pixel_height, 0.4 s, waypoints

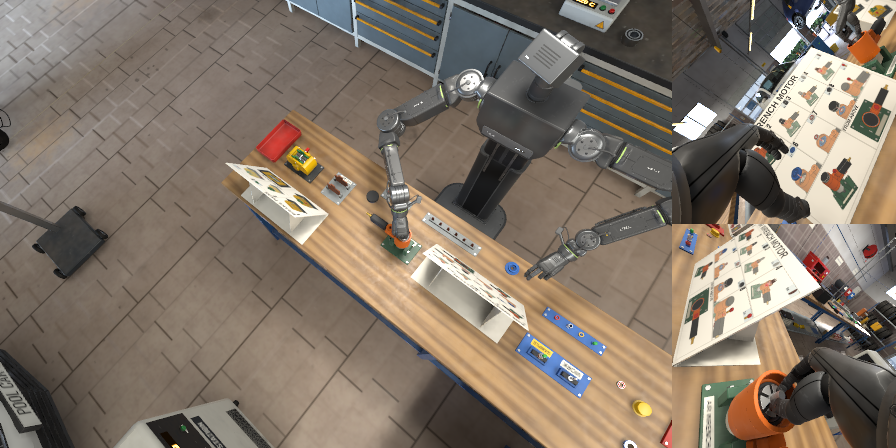R 114 1388 472, 1 100 -1, 5 -1 -100, 1, tips 13 30 104, 13 50 105, 5 38 53, -9 36 47, -18 35 43. L 565 1330 287, -22 94 -26, 85 31 43, 58, tips 12 -4 105, 20 -74 106, 5 -75 106, -8 -34 56, -18 -33 50. Base. Camera 1548, -11 93 35, 99 12 0

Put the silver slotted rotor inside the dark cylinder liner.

R402234154500500500499t501511496i502489496m500500500r500499500l500500500 L534272218500500500501t500500500i500500500m500500500r500500500l500500500 B500500500
